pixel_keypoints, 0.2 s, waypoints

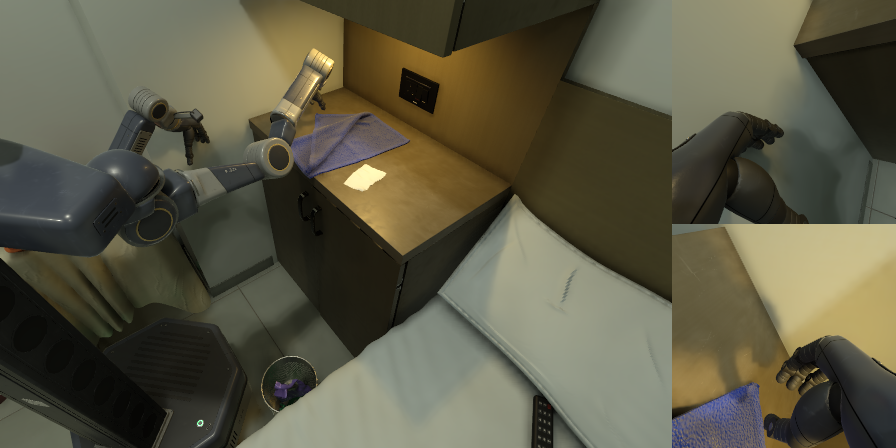R -61 -396 1158, 34 34 87, -66 -58 48, 35, tips 15 22 124, 21 72 125, 4 72 125, -13 73 122, -28 74 109. L -426 -228 1088, 0 70 72, -14 71 -69, 96, tips 15 12 123, 21 -106 124, 4 -106 125, -13 -107 122, -28 -104 103. Camera 1417, 0 -70 -72

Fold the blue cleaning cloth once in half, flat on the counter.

R465282500487326498474314502t500500500i500499500m500499500r500499500l500500500 L350335499t500500500i500500500m500500500r500500500l499499500
